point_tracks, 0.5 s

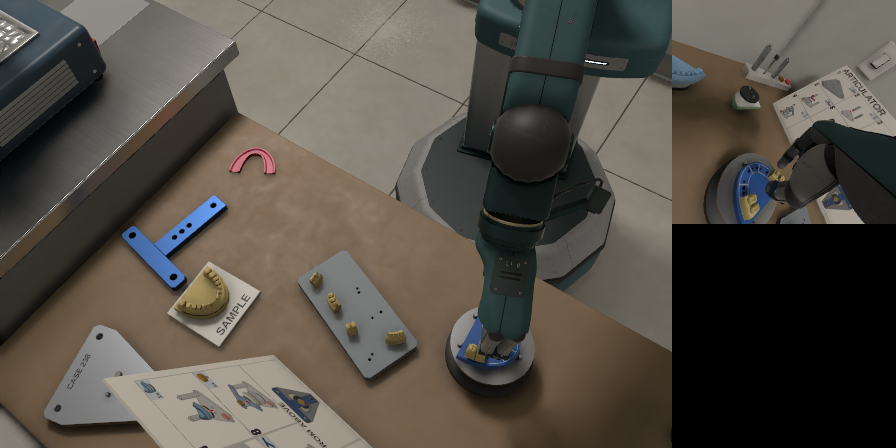R 183 126 720, 2 51 86, -20 84 -50, 11, tips 15 28 124, 15 65 126, 6 43 74. Camera 797, -9 -52 -85
0: (517.3, 288.0, 0.616)
1: (494.3, 319.4, 0.727)
2: (492.2, 344.4, 0.712)
3: (0.015, 0.028, 0.124)
4: (0.015, 0.065, 0.126)
5: (0.006, 0.043, 0.074)

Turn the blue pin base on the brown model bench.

0: (526.1, 283.4, 0.618)
1: (498.0, 314.6, 0.730)
2: (497.5, 339.6, 0.714)
4: (0.015, 0.066, 0.125)
